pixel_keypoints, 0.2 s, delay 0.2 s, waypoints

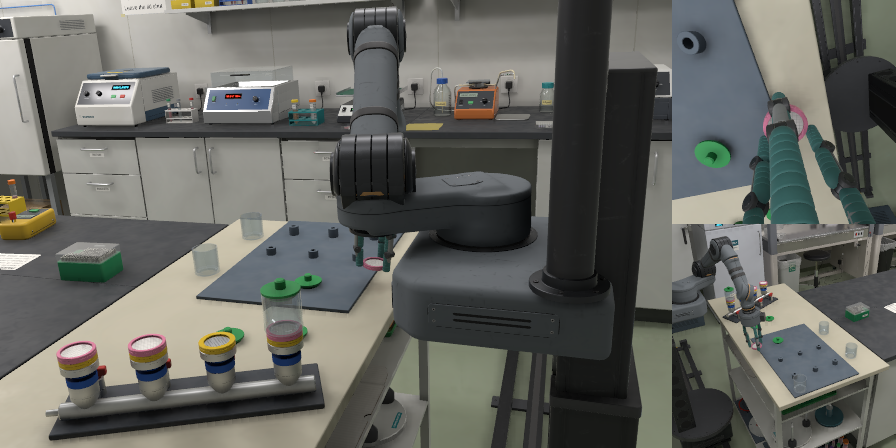R 84 75 1378, -3 94 35, 99 -1 12, 53. Base. Camera 564, -6 -95 -31

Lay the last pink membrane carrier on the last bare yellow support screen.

R542469498524550499553549498 B500500500
